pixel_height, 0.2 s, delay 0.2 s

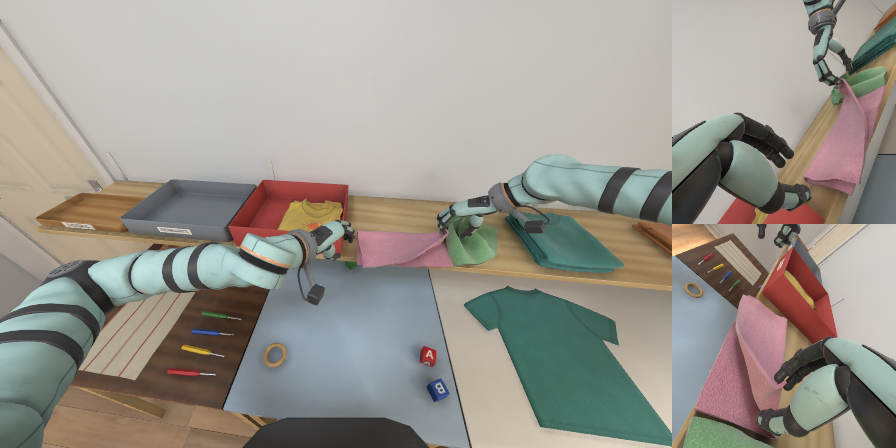R 292 377 409, -1 99 11, -92 -5 40, 32, tips 12 17 105, 18 61 105, 4 62 105. L 15 355 338, 32 86 40, -56 51 -65, 30, tips 12 -18 105, 18 -61 105, 4 -61 105. Base. Head 0 40. Camera 794, 0 65 76, 100 0 0

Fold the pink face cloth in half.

R452230417498495498499t500501500i499500501m499500500 L340244443498503499501t500500500i500500500m500501500 B500500500 E500500
